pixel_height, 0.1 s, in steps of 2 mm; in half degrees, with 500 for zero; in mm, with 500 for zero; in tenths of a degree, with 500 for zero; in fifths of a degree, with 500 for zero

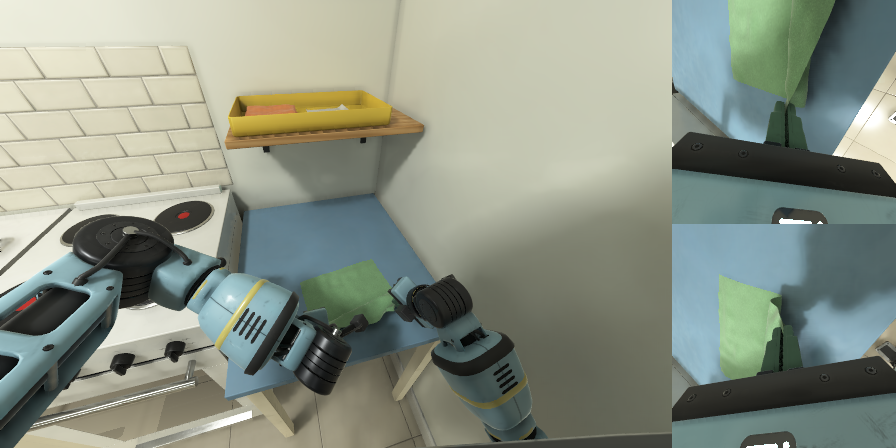R 167 547 325, -13 85 51, 70 44 -56, 2. L -46 542 250, -12 81 58, 19 59 -78, 2. Base. Head -3 40. Camera 1403, 0 64 76, 100 0 0

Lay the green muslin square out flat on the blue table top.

R399307423498499498498 L317336424498500499498 B500500500
